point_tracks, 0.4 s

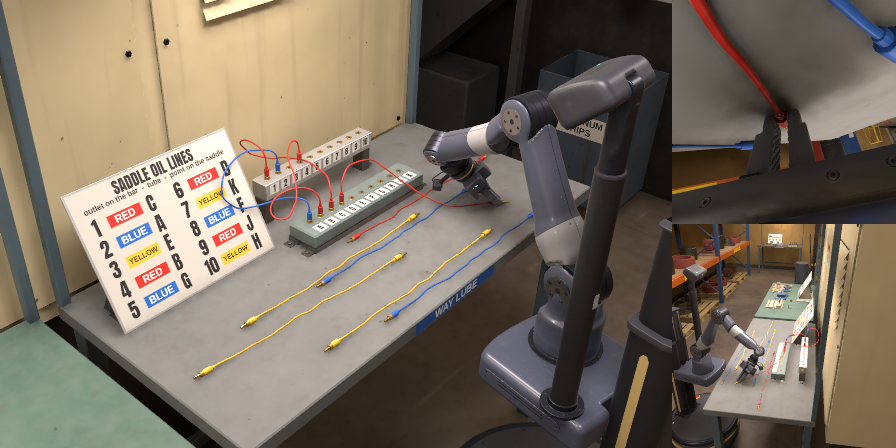R 416 -64 2059, 71 55 44, -10 -54 84, 10. Base. Camera 1937, 0 -84 -54
0: (465.7, 171.8, 2.007)
1: (496.6, 201.6, 2.047)
2: (493.4, 195.6, 2.072)
base: (0.000, 0.000, 0.000)

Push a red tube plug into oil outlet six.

0: (463.6, 160.2, 1.992)
1: (493.3, 190.8, 2.036)
2: (491.4, 186.9, 2.052)
